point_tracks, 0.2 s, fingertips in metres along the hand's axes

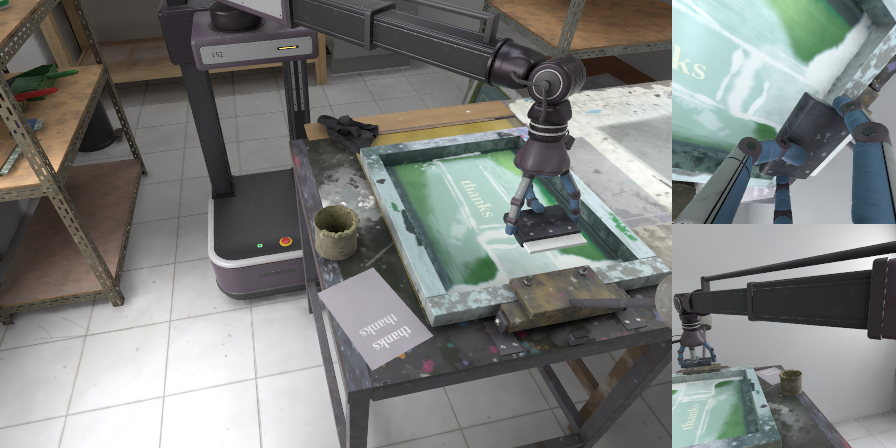R 374 -22 851, 6 86 50, 19 48 -86, 89, tips 0 17 122, 62 33 150, -62 34 150. Camera 678, -2 -74 -68
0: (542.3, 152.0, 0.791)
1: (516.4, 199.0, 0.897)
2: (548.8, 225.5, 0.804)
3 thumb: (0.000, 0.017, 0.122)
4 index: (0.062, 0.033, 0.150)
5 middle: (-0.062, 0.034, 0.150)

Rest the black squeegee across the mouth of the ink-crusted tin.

0: (543.2, 150.1, 0.788)
1: (519.1, 199.0, 0.888)
2: (547.2, 221.8, 0.808)
4 index: (0.053, 0.031, 0.152)
5 middle: (-0.053, 0.032, 0.152)
